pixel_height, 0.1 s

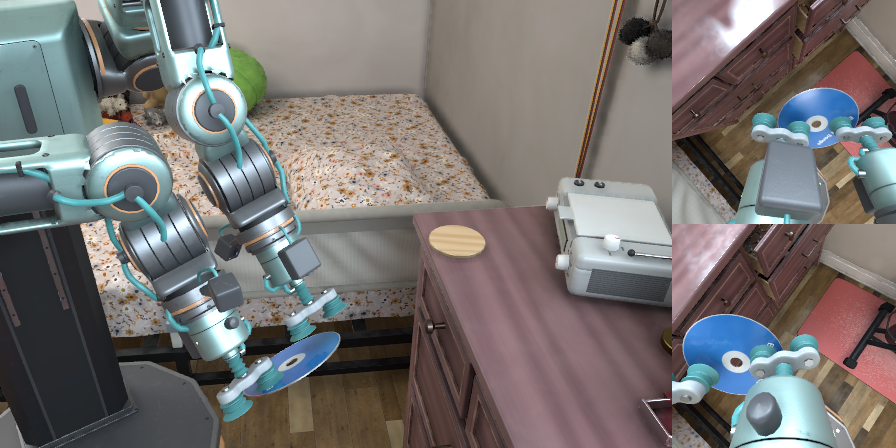R -83 464 408, 46 81 -37, -59 -3 -81, 0. L -20 443 501, 47 80 -37, -74 13 -66, 40. Camera 576, 0 53 85, 100 0 0

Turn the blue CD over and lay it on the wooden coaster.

R255398112499501501500 L321324128
